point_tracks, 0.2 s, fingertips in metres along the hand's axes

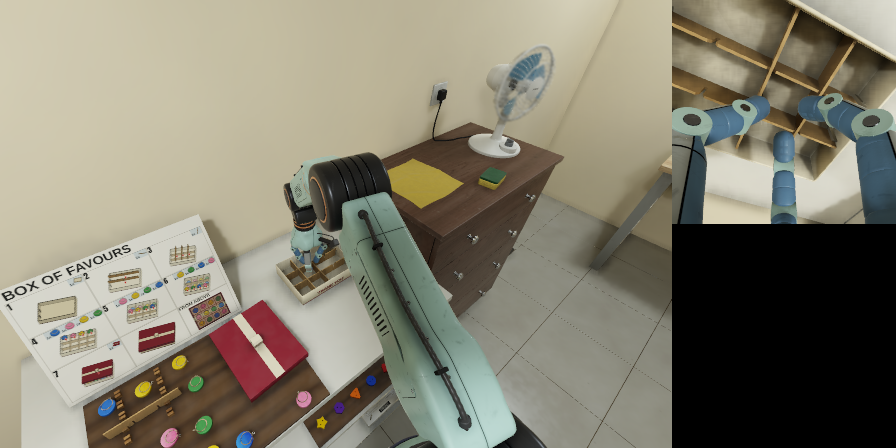R -80 117 950, 3 76 64, -84 37 -40, 26, tips 0 -21 147, 18 11 147, -18 10 147. Base. Camera 779, 0 -76 -65
0: (305.0, 231.9, 0.873)
1: (315.2, 258.0, 0.959)
2: (302.1, 264.3, 0.941)
3 thumb: (0.000, -0.021, 0.147)
4 index: (0.018, 0.011, 0.147)
5 middle: (-0.018, 0.010, 0.147)
base: (0.000, 0.000, 0.000)

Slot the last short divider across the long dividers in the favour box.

0: (291.0, 242.0, 0.842)
1: (303.3, 269.0, 0.926)
2: (288.5, 274.1, 0.912)
5 middle: (-0.019, 0.010, 0.147)
